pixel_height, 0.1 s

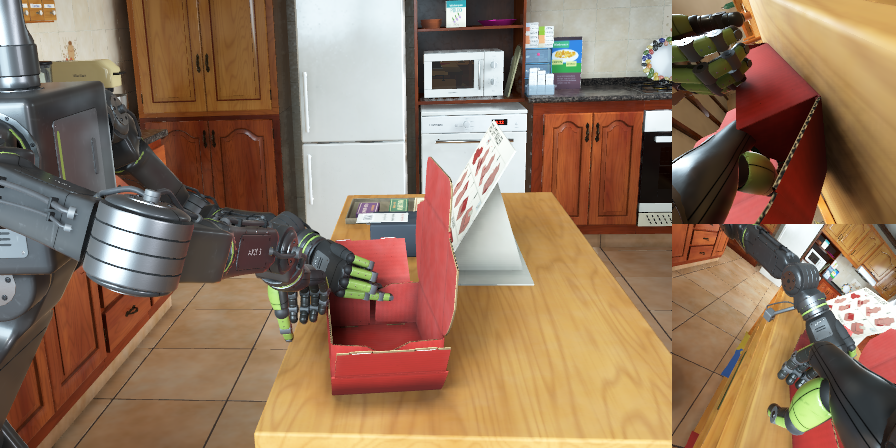R -87 466 1106, 3 98 19, 22 -19 96, 34, tips 15 22 124, 21 72 126, 4 72 125, -12 72 122, -27 75 109. L 66 459 1205, 94 35 0, 1 -1 100, 0, tips 16 -40 124, 17 -51 126, 6 -45 63, -10 -43 56, -22 -42 51. Base. Camera 518, -1 27 96, 100 4 0

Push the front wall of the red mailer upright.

R291324052500499500499t500500500i500500500m500499500r500500499l498501501 L384298050501499497500t508467482i508534480m500500500r500500500l501500500 B500500500
